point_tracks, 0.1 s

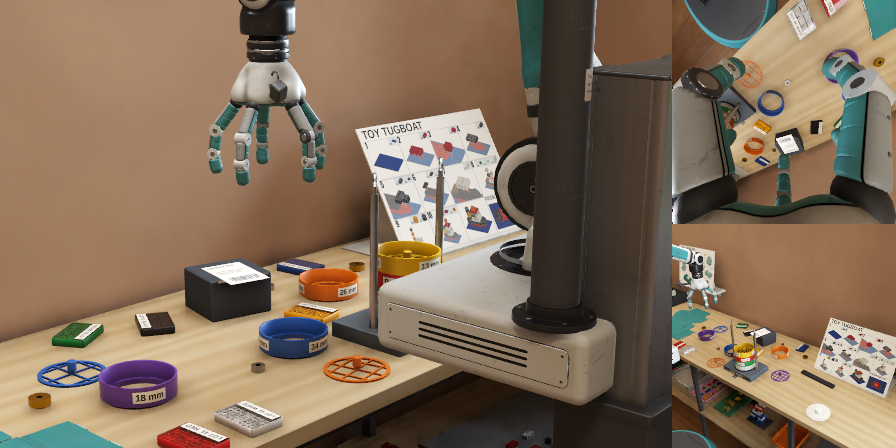R -95 -84 1587, 0 97 25, -73 -17 66, 137, tips 0 -77 147, 73 -24 147, 45 62 147, -45 62 147, -73 -24 147. Base. Camera 646, 0 -97 -25
0: (267.5, 79.9, 1.558)
1: (308.3, 171.6, 1.536)
2: (231.6, 157.0, 1.639)
3: (0.000, -0.077, 0.147)
4: (0.073, -0.024, 0.147)
5: (0.045, 0.062, 0.147)
6: (-0.045, 0.062, 0.147)
7: (-0.073, -0.024, 0.147)
base: (0.000, 0.000, 0.000)

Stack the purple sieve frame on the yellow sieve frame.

0: (265.1, 82.3, 1.558)
1: (305.9, 174.0, 1.536)
2: (229.3, 159.2, 1.640)
7: (-0.074, -0.024, 0.147)
